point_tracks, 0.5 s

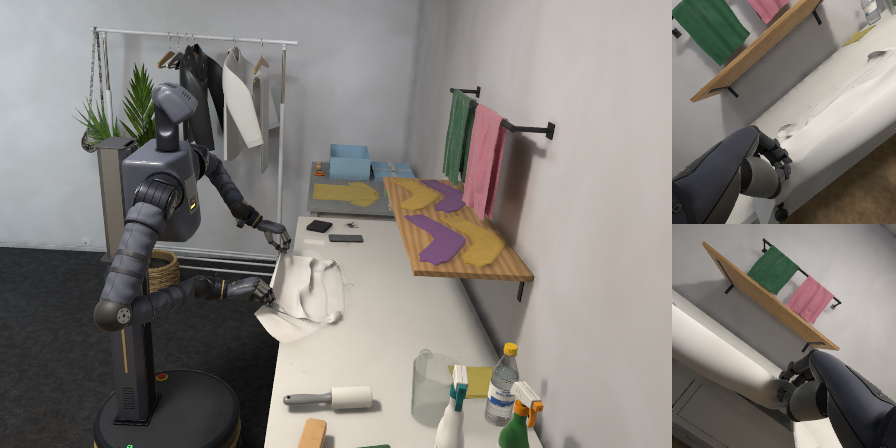R -217 248 1811, 68 66 33, 73 -67 -17, 0, tips 17 51 119, 23 63 127, 2 54 124, -13 51 122, -28 53 109. L -210 103 2184, 29 91 30, -95 24 19, 0, tips 16 -50 120, 21 -61 126, 4 -57 125, -12 -52 122, -27 -53 109. Base. Camera 1042, 6 -93 -35
0: (239.5, 277.2, 1.772)
1: (264.9, 302.6, 1.813)
2: (269.3, 298.6, 1.809)
3: (0.017, 0.051, 0.119)
4: (0.023, 0.063, 0.127)
5: (0.002, 0.054, 0.124)
6: (-0.013, 0.051, 0.122)
7: (-0.028, 0.053, 0.109)
10: (270.5, 221.3, 2.148)
11: (278.2, 250.2, 2.186)
12: (283.0, 249.0, 2.183)
13: (0.016, -0.050, 0.120)
14: (0.021, -0.061, 0.126)
15: (0.004, -0.057, 0.125)
16: (-0.012, -0.052, 0.122)
17: (-0.027, -0.053, 0.109)
base: (0.000, 0.000, 0.000)

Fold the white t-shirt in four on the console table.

0: (240.2, 277.4, 1.771)
1: (265.3, 303.0, 1.813)
2: (269.8, 299.0, 1.809)
3: (0.021, 0.080, 0.099)
4: (0.020, 0.032, 0.113)
5: (0.004, 0.043, 0.119)
6: (-0.013, 0.052, 0.122)
10: (271.1, 221.6, 2.149)
11: (278.6, 250.5, 2.187)
12: (283.5, 249.3, 2.183)
13: (0.021, -0.080, 0.100)
14: (0.019, -0.031, 0.112)
15: (0.004, -0.044, 0.119)
16: (-0.012, -0.050, 0.121)
17: (-0.027, -0.054, 0.109)
base: (-0.019, 0.000, 0.000)
